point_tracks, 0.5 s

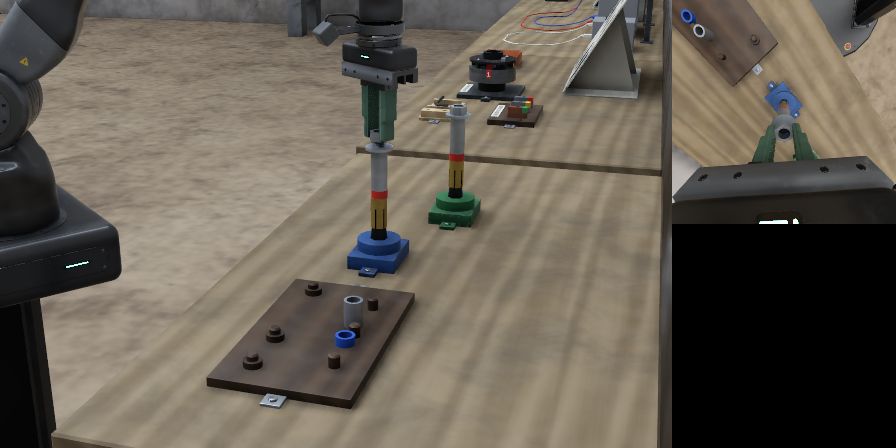R 61 -133 1348, 1 94 34, -60 -26 75, 23. Camera 538, -1 -94 -34
0: (378.0, 43.9, 1.307)
1: (387.8, 132.0, 1.332)
2: (368.4, 126.2, 1.364)

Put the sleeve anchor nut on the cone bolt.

0: (378.3, 44.6, 1.307)
1: (375.4, 131.3, 1.340)
2: (380.1, 127.9, 1.358)
